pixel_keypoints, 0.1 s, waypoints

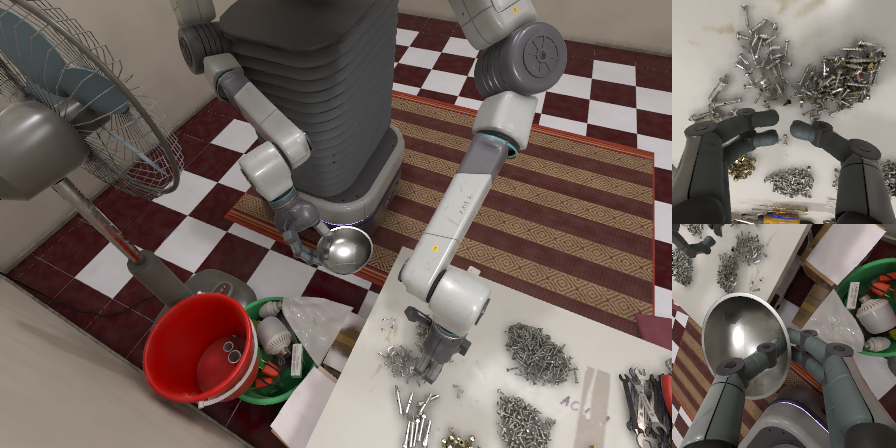R -32 69 759, 44 74 51, -90 36 25, 0, tips 0 -5 144, 12 7 146, -12 9 146. L 203 282 699, 4 70 71, 67 -55 50, 10, tips 0 15 129, 12 -13 130, -12 -13 130. Camera 788, -6 -59 -81

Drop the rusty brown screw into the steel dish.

R458484501489543500481547501t500529480i500475485m500475486 L608666501602697503593715501t500500500i500499500m500499500
